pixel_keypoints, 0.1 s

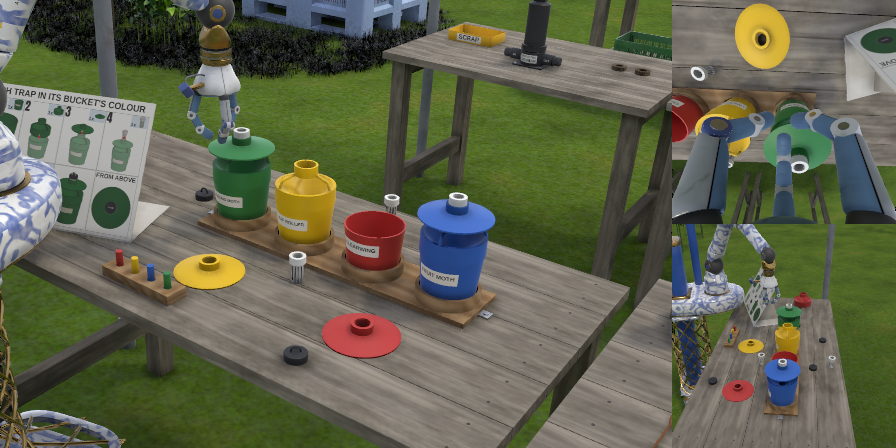R -238 -180 1752, -4 90 44, -45 -41 79, 21, tips 0 -21 144, 15 9 142, -15 8 143. Base. Camera 875, 4 -90 -44

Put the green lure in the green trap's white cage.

R370310484376403481367392485t500498503i503502504m496502504
